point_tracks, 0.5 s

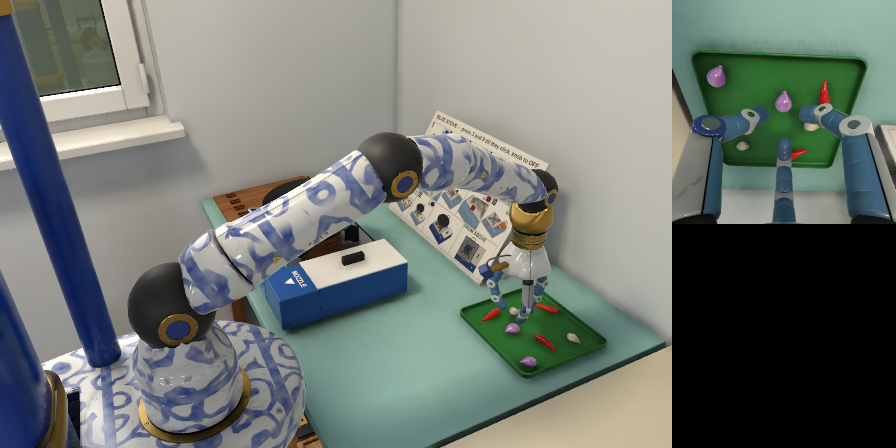R 351 161 1047, 5 87 49, 8 -49 87, 38, tips 0 -27 147, 23 14 146, -24 14 146. Base. Camera 738, -5 -87 -50
0: (524.4, 254.4, 0.988)
1: (520.1, 316.3, 1.021)
2: (513.7, 297.3, 1.072)
3: (0.000, -0.027, 0.147)
4: (0.023, 0.014, 0.146)
5: (-0.024, 0.014, 0.146)
base: (0.000, 0.000, 0.000)

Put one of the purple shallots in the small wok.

0: (520.9, 271.9, 1.004)
1: (516.1, 331.5, 1.040)
2: (510.3, 313.1, 1.088)
3: (0.000, -0.024, 0.147)
4: (0.021, 0.013, 0.146)
5: (-0.022, 0.013, 0.146)
